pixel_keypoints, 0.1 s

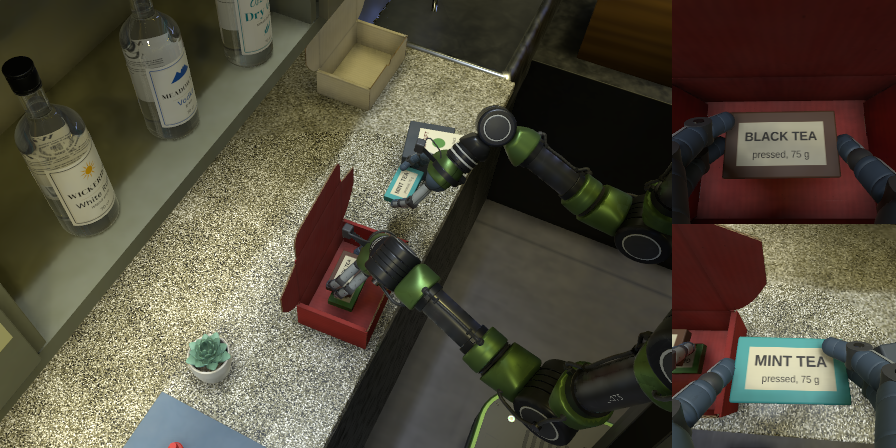R 142 -83 1439, -61 20 77, 33 -81 48, 80, tips 0 -49 145, 12 40 147, -12 58 146. L 24 94 1414, -48 33 81, 48 -68 56, 87, tips 0 52 146, 12 -49 147, -12 -55 146. Base. Camera 1287, 0 -58 -82

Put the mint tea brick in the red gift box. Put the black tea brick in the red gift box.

R608417500561464502572416497t500510500i500500500m500482501 L541556522520556517500603524t500491500i500506500m500510501
